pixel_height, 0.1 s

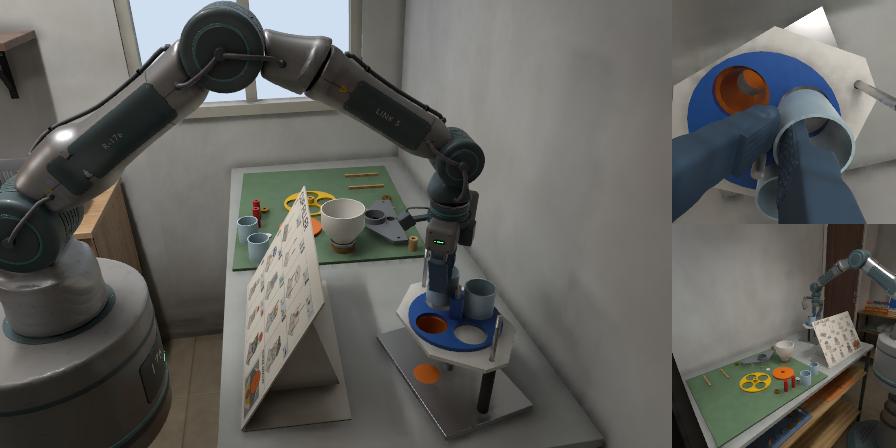R 183 540 735, 0 100 0, 40 0 92, 6. Base. Camera 733, -1 49 87, 100 1 0

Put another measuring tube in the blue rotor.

R440283193500500500497 B500500500
